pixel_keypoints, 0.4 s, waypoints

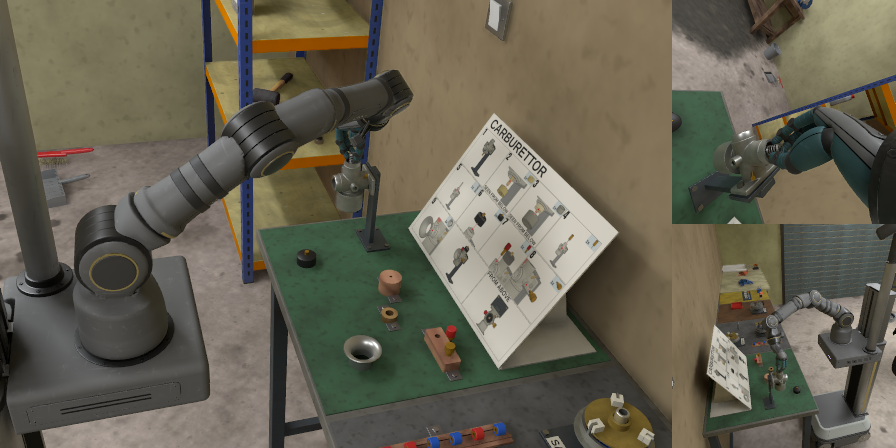R 34 -138 1413, 10 70 70, -65 -49 58, 7, tips 12 29 104, 21 49 105, 5 48 104. Base. Camera 903, 6 -82 -56

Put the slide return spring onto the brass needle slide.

R511320500522399499511390502t500499500i500502500m500502500 B500500500
